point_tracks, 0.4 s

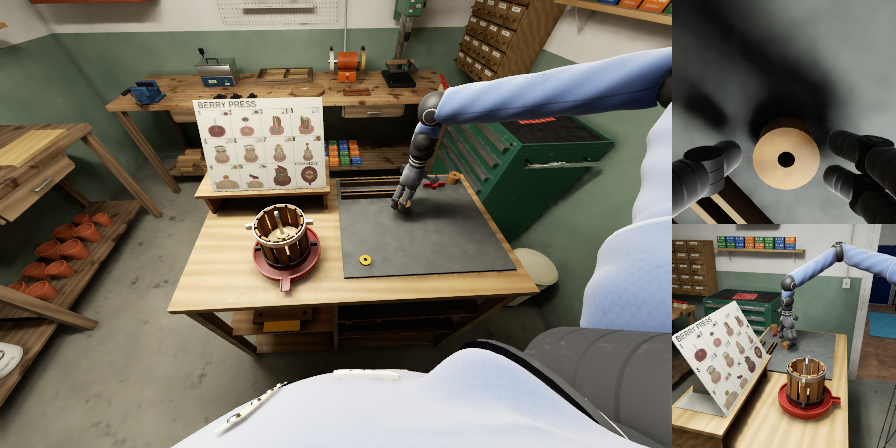R 274 -90 893, 0 64 77, -64 60 -49, 65, tips 0 -45 176, 15 43 178, -15 43 178. Base. Head -10 50. Camera 1543, 0 -64 -77
0: (411.8, 176.3, 0.800)
1: (408.9, 194.6, 0.914)
2: (398.5, 206.3, 0.872)
3: (0.000, -0.045, 0.176)
4: (0.015, 0.043, 0.178)
5: (-0.015, 0.043, 0.178)
base: (0.000, 0.000, 0.000)
head: (-0.182, 0.870)

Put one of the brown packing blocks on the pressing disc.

0: (411.6, 176.3, 0.801)
1: (407.2, 196.3, 0.908)
2: (400.0, 204.5, 0.878)
3: (0.000, -0.031, 0.176)
4: (0.015, 0.030, 0.178)
5: (-0.015, 0.030, 0.178)
